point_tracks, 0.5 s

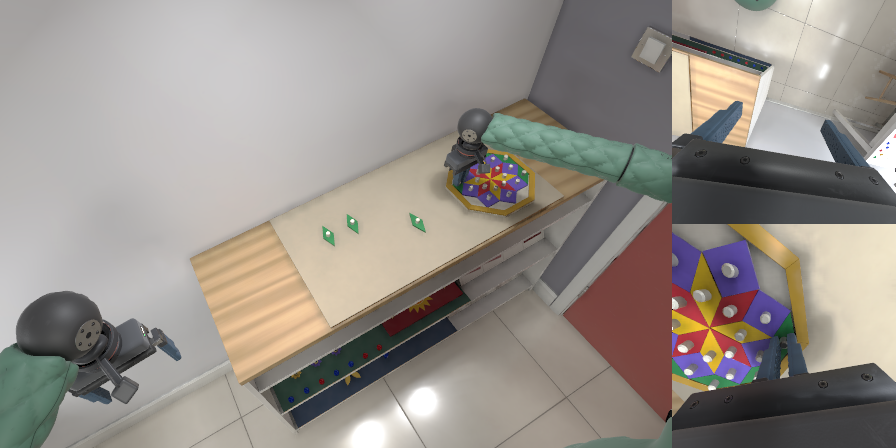R 366 -131 1220, 5 58 81, -86 44 -26, 11. L -322 247 675, 8 58 81, -83 49 -26, 110. Base. Camera 990, -8 -57 -82
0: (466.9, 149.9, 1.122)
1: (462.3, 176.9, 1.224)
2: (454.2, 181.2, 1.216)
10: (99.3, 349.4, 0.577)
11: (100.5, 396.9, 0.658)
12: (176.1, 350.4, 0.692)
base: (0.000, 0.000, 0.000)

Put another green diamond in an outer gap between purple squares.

0: (464.9, 151.0, 1.125)
1: (460.4, 178.4, 1.225)
2: (455.1, 181.3, 1.220)
10: (99.1, 349.7, 0.577)
11: (100.3, 397.2, 0.657)
12: (176.0, 350.7, 0.692)
